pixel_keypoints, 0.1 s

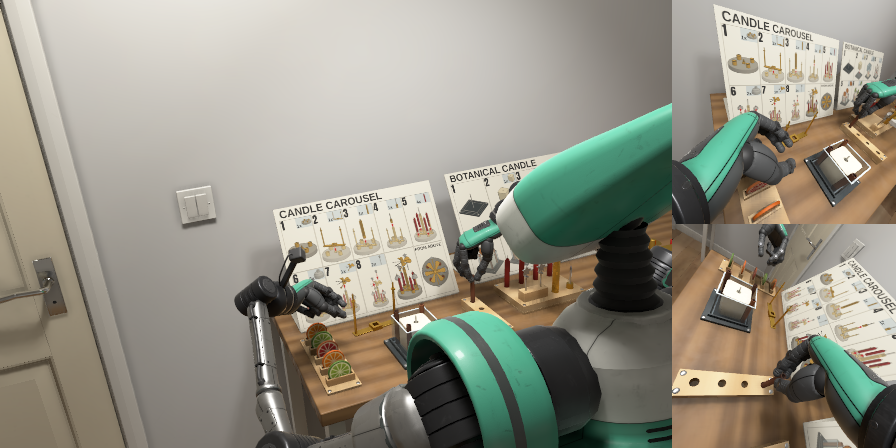R 322 121 1311, 4 94 35, -99 0 11, 2, tips 15 38 124, 24 53 126, 6 57 125, -10 40 63, -21 40 57. L 7 180 1173, 82 49 30, 14 34 -93, 16, tips 15 -31 124, 24 -62 125, 6 -62 125, -10 -40 66, -21 -39 60. Base. Camera 1561, -9 -93 -35

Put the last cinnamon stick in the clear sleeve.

R638482489638555490632555490t501507498i499496499m500495499r500500499l500500498 L455587500504633497501619502t500500500i500500500m500500500r500500500l500500500 B500500500
